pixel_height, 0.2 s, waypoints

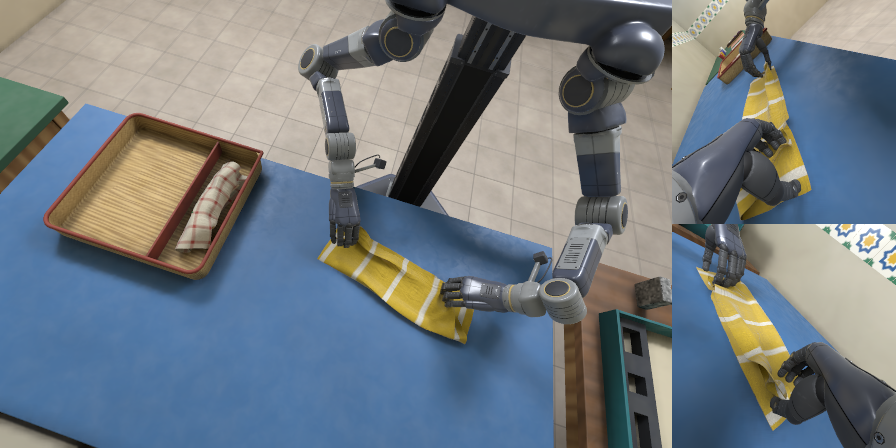R 105 794 363, 4 96 -29, 13 -29 -95, 30, tips 15 24 124, 21 69 126, 4 70 125, -12 69 122, -28 72 110. L 400 800 204, 0 100 0, 92 0 -38, 56, tips 15 -14 124, 21 -86 124, 5 -85 124, -12 -80 122, -27 -81 109. Base. Camera 817, 8 89 44, 100 -9 0

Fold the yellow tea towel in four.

R348233024503494502501t500500500i500500500m500500500r500500500l500500500 L462296017500500500499t500497500i500501501m500499500r500500500l500500501 B500500500
